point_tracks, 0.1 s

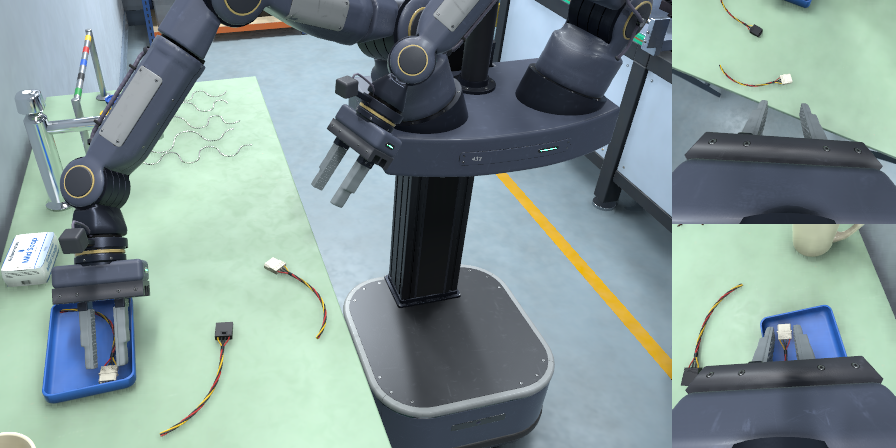R -293 171 796, 10 99 -10, -99 9 -12, 27. L -9 -52 950, -53 82 20, -53 -51 68, 46. Camera 641, 0 -80 -60
0: (99.9, 262.9, 0.808)
1: (124.5, 354.4, 0.799)
2: (86.8, 358.5, 0.793)
10: (371.6, 121.5, 0.926)
11: (317.8, 178.9, 0.972)
12: (340.6, 199.2, 0.927)

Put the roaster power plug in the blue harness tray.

0: (97.5, 241.4, 0.791)
1: (122.5, 334.6, 0.782)
2: (83.9, 338.6, 0.776)
10: (371.7, 121.4, 0.926)
11: (317.9, 178.8, 0.972)
12: (340.6, 199.1, 0.927)
